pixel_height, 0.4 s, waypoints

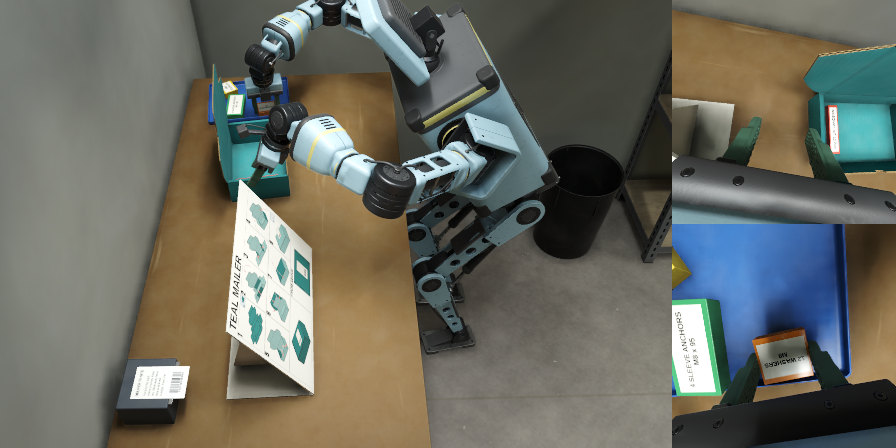R -271 1301 1713, -3 99 17, 98 0 19, 58. L -248 1139 1231, -50 87 5, 8 -2 100, 56. Base. Camera 1323, -3 74 68, 100 4 0

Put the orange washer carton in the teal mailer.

R263093085500489500498 L254172184
